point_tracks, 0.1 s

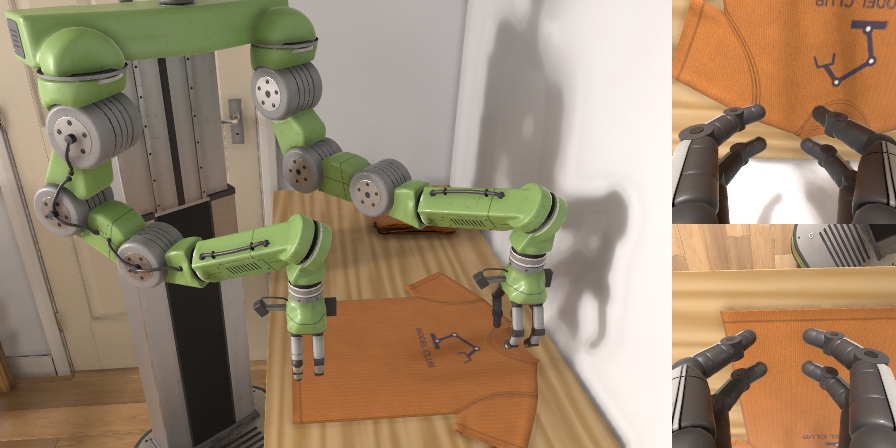R -52 252 1035, 0 88 47, -9 -46 88, 43, tips 18 -33 146, 18 26 145, -18 26 145, -18 -26 145. L 329 202 1042, 0 88 47, -9 -47 88, 43, tips 18 34 146, 18 -25 145, -18 -25 145, -18 25 145. Base. Camera 1554, 0 -89 -46
0: (305.2, 306.5, 0.980)
1: (307.3, 371.6, 1.008)
2: (305.9, 348.3, 1.063)
3: (0.018, -0.033, 0.146)
4: (0.018, 0.026, 0.145)
5: (-0.018, 0.026, 0.145)
6: (-0.018, -0.026, 0.145)
10: (522.6, 277.5, 0.986)
11: (506.4, 321.3, 1.070)
12: (518.8, 342.9, 1.015)
13: (0.018, 0.034, 0.146)
14: (0.018, -0.025, 0.145)
15: (-0.018, -0.025, 0.145)
16: (-0.018, 0.025, 0.145)
base: (0.000, 0.000, 0.000)

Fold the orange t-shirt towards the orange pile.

0: (305.8, 310.1, 0.984)
1: (308.0, 373.6, 1.015)
2: (306.7, 352.6, 1.065)
3: (0.018, -0.030, 0.146)
4: (0.018, 0.027, 0.145)
5: (-0.018, 0.027, 0.145)
6: (-0.018, -0.027, 0.145)
10: (523.7, 285.8, 0.995)
11: (508.5, 329.6, 1.077)
12: (519.7, 349.4, 1.026)
13: (0.018, 0.031, 0.146)
14: (0.018, -0.027, 0.145)
15: (-0.018, -0.027, 0.145)
16: (-0.018, 0.027, 0.145)
